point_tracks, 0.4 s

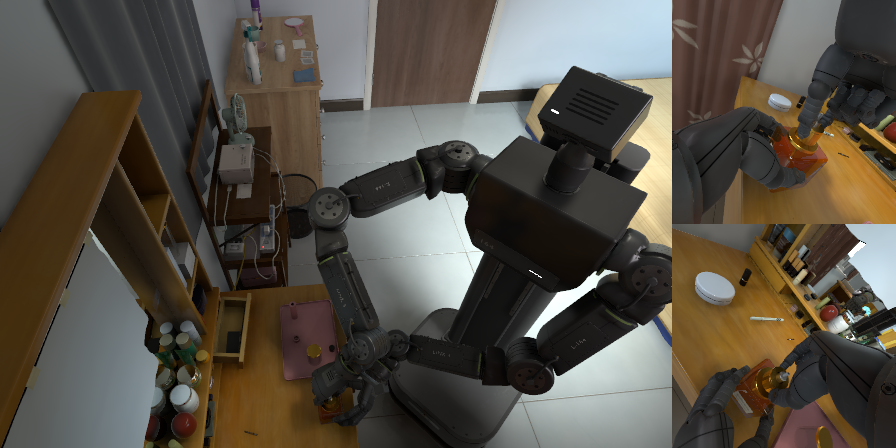R -17 399 929, 0 65 76, -91 31 -27, 17, tips 10 18 104, 12 58 105, 6 38 52, -8 35 48, -18 35 43. L 0 427 968, -90 36 23, -13 -74 66, 52, tips 13 -10 105, 18 -75 107, 4 -74 106, -10 -75 102, -23 -72 92. Base. Camera 1805, 0 -66 -75
0: (327.2, 378.6, 0.838)
1: (335.1, 394.3, 0.934)
2: (320.2, 401.1, 0.924)
3: (0.010, 0.018, 0.104)
4: (0.012, 0.058, 0.105)
5: (0.006, 0.038, 0.052)
6: (-0.008, 0.035, 0.048)
7: (-0.018, 0.035, 0.043)
10: (381.9, 389.0, 0.940)
11: (333.0, 387.2, 0.991)
12: (336.9, 418.6, 0.944)
13: (0.013, -0.010, 0.105)
14: (0.018, -0.075, 0.107)
15: (0.004, -0.074, 0.106)
16: (-0.010, -0.075, 0.102)
17: (-0.023, -0.072, 0.092)
base: (0.000, 0.000, 0.000)

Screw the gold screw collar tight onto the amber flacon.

0: (326.9, 379.8, 0.838)
1: (330.7, 388.8, 0.943)
2: (324.3, 407.6, 0.916)
3: (0.012, 0.014, 0.104)
4: (0.012, 0.064, 0.105)
5: (0.006, 0.036, 0.060)
6: (-0.008, 0.034, 0.053)
7: (-0.019, 0.034, 0.047)
10: (381.7, 389.1, 0.941)
11: (333.4, 390.4, 0.988)
12: (336.4, 415.2, 0.950)
13: (0.012, -0.052, 0.091)
14: (0.017, -0.063, 0.108)
15: (0.004, -0.053, 0.103)
16: (-0.010, -0.068, 0.102)
17: (-0.024, -0.073, 0.092)
